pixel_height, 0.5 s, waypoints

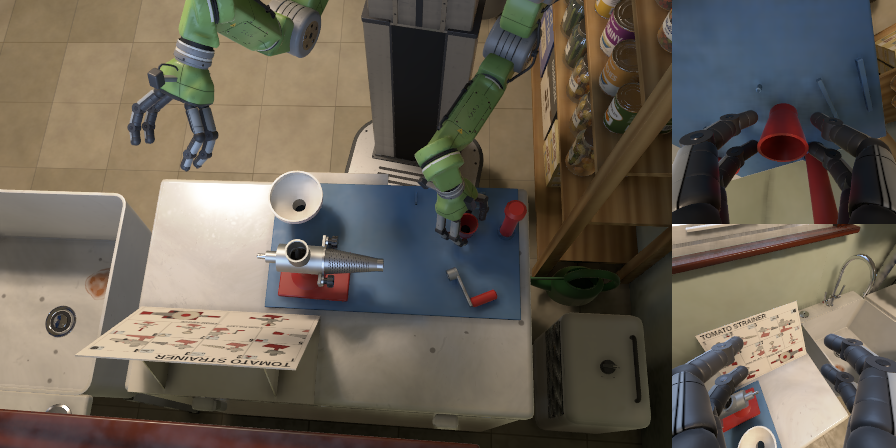R -374 926 479, -40 58 -71, -87 0 49, 84, tips 18 -50 147, 18 50 147, -18 50 147, -18 -50 146. L 153 1378 487, 27 94 -22, 62 0 79, 55, tips 18 35 146, 18 -35 147, -18 -35 147, -18 35 146. Base. Camera 1424, -9 94 34, 99 10 0

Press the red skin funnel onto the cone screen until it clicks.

R167148497500500500501t500499500i500500500m500500500r500500500 L465225042500500500487t500492500i500509500m500508500r500492500 B500500500
